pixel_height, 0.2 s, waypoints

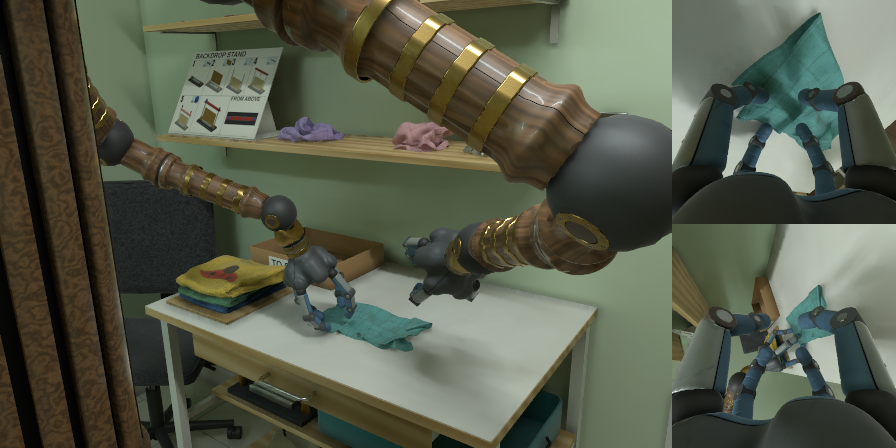R 178 417 1074, -11 47 88, -66 62 -42, 60, tips 0 -39 179, 40 0 178, 0 40 178, -39 0 179. L -29 584 1257, 39 91 10, 45 -29 84, 62, tips 0 41 179, 42 0 180, 0 -41 179, -40 0 179. Base. Camera 617, -1 28 96, 100 4 0

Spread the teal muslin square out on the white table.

R432271200499500500501t500501500i500500500m500500500r500500500 L335310034500500498499t500500500i499500499m500500500r500500500 B500500500
